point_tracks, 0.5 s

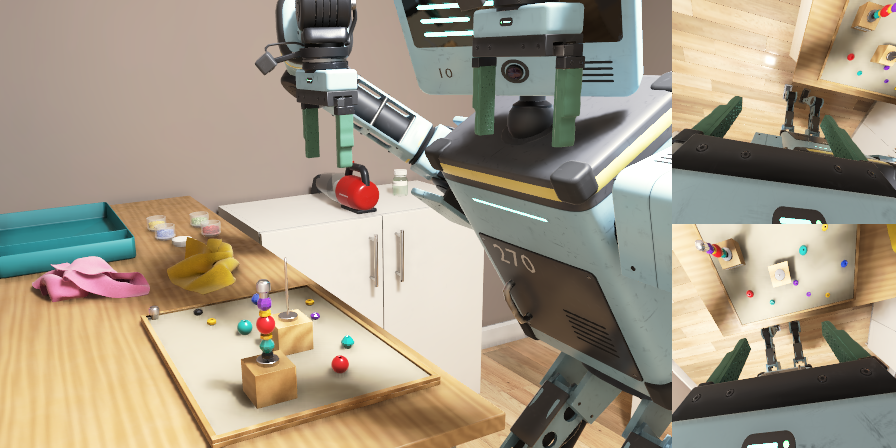R -12 -102 980, 3 97 25, -43 -21 88, 100. L 192 -99 695, 3 97 25, -43 -21 87, 110. Base. Camera 445, -3 -97 -25
0: (323.9, 69.1, 0.950)
1: (345.0, 158.3, 0.927)
2: (310.2, 148.3, 1.032)
10: (524.9, 6.6, 0.665)
11: (480.9, 122.5, 0.752)
12: (566.1, 133.7, 0.638)
base: (0.000, 0.000, 0.000)

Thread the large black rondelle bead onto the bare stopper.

0: (276.7, 121.3, 1.004)
1: (286.9, 202.4, 1.012)
2: (274.8, 196.3, 1.057)
10: (524.2, 6.6, 0.666)
11: (480.3, 122.4, 0.753)
12: (565.3, 133.5, 0.639)
